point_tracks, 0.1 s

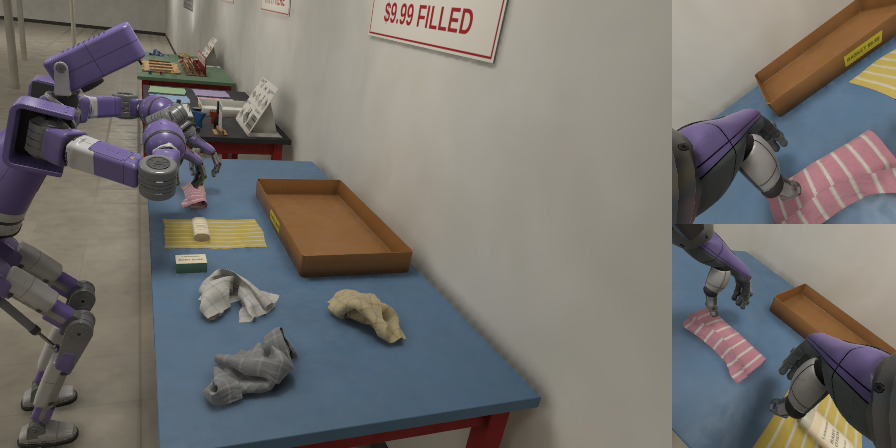R -487 -137 1723, -25 88 40, 84 -2 55, 39, tips 15 20 124, 21 74 126, 4 74 125, -13 74 122. L -481 -187 1932, -12 93 33, -95 -2 -30, 56, tips 15 -11 124, 21 -82 126, 4 -83 125, -13 -83 121. Base. Camera 694, 12 -92 -37
0: (190.1, 146.1, 1.675)
1: (175.9, 180.6, 1.707)
2: (193.9, 181.1, 1.739)
3: (0.015, 0.020, 0.124)
4: (0.021, 0.074, 0.126)
5: (0.004, 0.074, 0.125)
6: (-0.013, 0.074, 0.122)
10: (204.0, 139.0, 1.892)
11: (191.8, 171.1, 1.920)
12: (213.4, 172.0, 1.943)
13: (0.015, -0.011, 0.124)
14: (0.021, -0.082, 0.126)
15: (0.004, -0.083, 0.125)
16: (-0.013, -0.083, 0.121)
base: (0.000, 0.000, 0.000)

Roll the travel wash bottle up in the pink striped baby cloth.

0: (190.0, 146.1, 1.675)
1: (175.9, 180.6, 1.707)
2: (193.9, 181.1, 1.739)
6: (-0.013, 0.074, 0.121)
10: (206.9, 145.4, 1.893)
11: (194.0, 177.4, 1.921)
12: (217.3, 178.1, 1.947)
13: (0.015, -0.007, 0.124)
14: (0.021, -0.087, 0.126)
15: (0.004, -0.087, 0.125)
16: (-0.013, -0.087, 0.121)
